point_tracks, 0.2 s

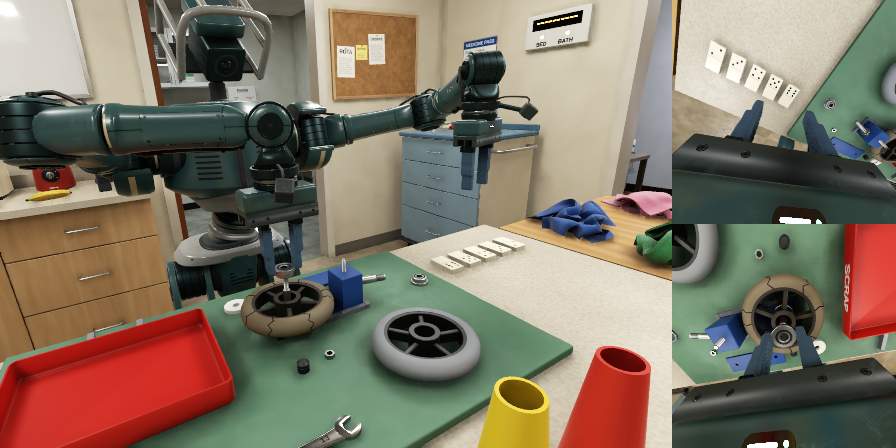R -82 60 578, 4 95 31, -87 19 -46, 33. L 280 -87 748, 5 95 31, -70 25 -67, 56. Base. Camera 360, -5 -95 -31
0: (275.3, 186.3, 0.540)
1: (298.0, 257.7, 0.590)
2: (266.3, 265.9, 0.566)
10: (478.3, 118.0, 0.710)
11: (465.2, 183.2, 0.722)
12: (482.3, 176.5, 0.773)
base: (0.000, 0.000, 0.000)

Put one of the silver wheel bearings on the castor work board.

0: (268.4, 180.8, 0.515)
1: (282.6, 258.6, 0.557)
2: (270.0, 261.8, 0.548)
10: (478.3, 117.9, 0.710)
11: (465.1, 183.1, 0.722)
12: (482.2, 176.5, 0.773)
